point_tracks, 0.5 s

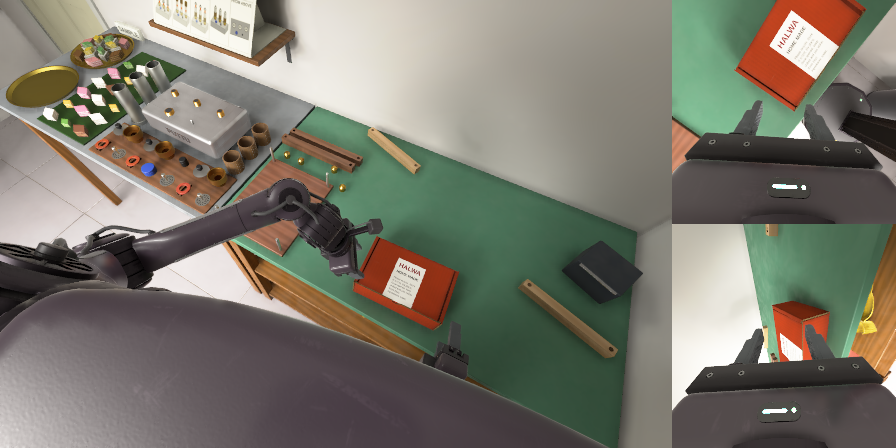R 240 245 653, 40 -43 81, -22 81 54, 60. L 51 88 725, 39 41 83, 4 89 -46, 60. Base. Camera 827, 0 -51 -86
0: (440.6, 385.9, 0.556)
1: (455.2, 325.7, 0.632)
2: (439.7, 348.5, 0.675)
10: (337.4, 242.0, 0.626)
11: (357.9, 276.3, 0.707)
12: (355.4, 244.4, 0.744)
base: (0.000, 0.000, 0.000)

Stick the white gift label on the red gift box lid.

0: (449.0, 387.7, 0.546)
1: (462.2, 326.8, 0.624)
2: (446.0, 350.5, 0.665)
10: (331.1, 238.7, 0.625)
11: (353.0, 273.1, 0.706)
12: (348.8, 241.6, 0.744)
